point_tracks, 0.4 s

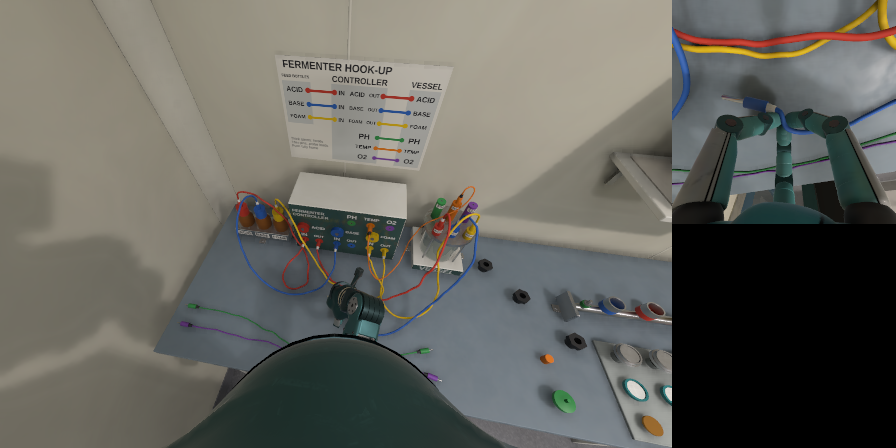R 24 272 775, -1 58 81, 55 68 -48, 3, tips 0 -11 149, 9 5 148, -7 4 148. Base. Camera 815, 0 -61 -79
0: (344.4, 299.1, 0.677)
1: (340.7, 309.2, 0.780)
2: (344.9, 315.6, 0.769)
3: (0.000, -0.011, 0.149)
4: (0.009, 0.005, 0.148)
5: (-0.007, 0.004, 0.148)
base: (0.000, 0.000, 0.000)

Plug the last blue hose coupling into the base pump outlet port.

0: (344.5, 297.8, 0.672)
1: (340.0, 308.4, 0.775)
2: (346.2, 314.9, 0.764)
3: (0.000, -0.011, 0.150)
4: (0.010, 0.006, 0.150)
5: (-0.010, 0.006, 0.151)
